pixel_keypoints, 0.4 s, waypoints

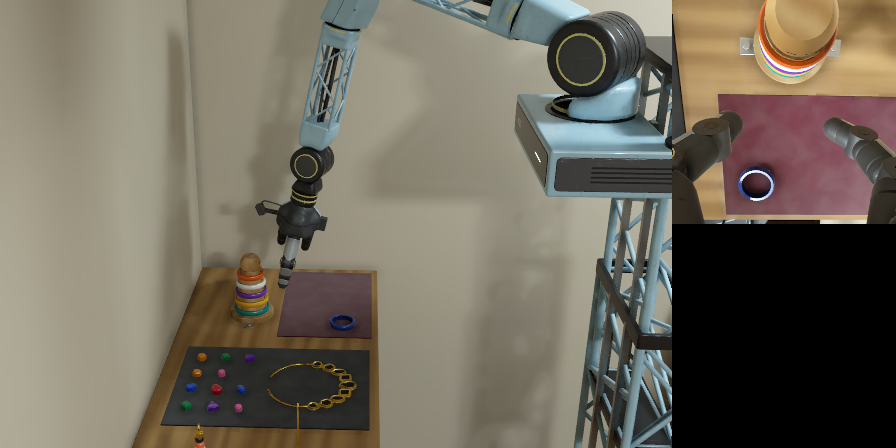R -117 106 2153, -23 89 40, 7 -39 92, 73, tips 0 -49 176, 30 125 157, 0 47 178, -30 124 157. Camera 1059, 0 -92 -39

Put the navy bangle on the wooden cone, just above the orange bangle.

R521545480490613490510587488t500499500i500500500m500501500r500500500
